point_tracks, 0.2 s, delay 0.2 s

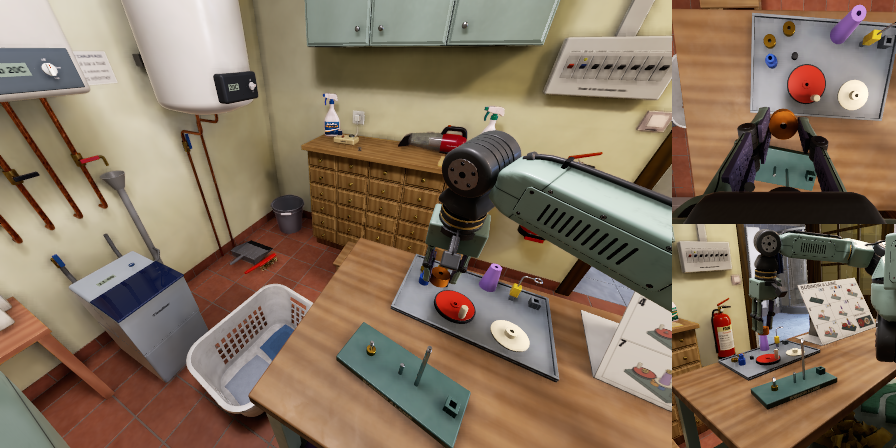R 210 94 502, 10 70 71, 89 25 -37, 35. Base. Camera 1364, 0 -82 -57
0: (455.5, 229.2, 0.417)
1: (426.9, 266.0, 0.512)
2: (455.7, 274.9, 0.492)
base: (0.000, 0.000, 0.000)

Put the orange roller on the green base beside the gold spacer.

0: (428.4, 224.4, 0.345)
1: (411.2, 268.7, 0.440)
2: (435.7, 286.0, 0.408)
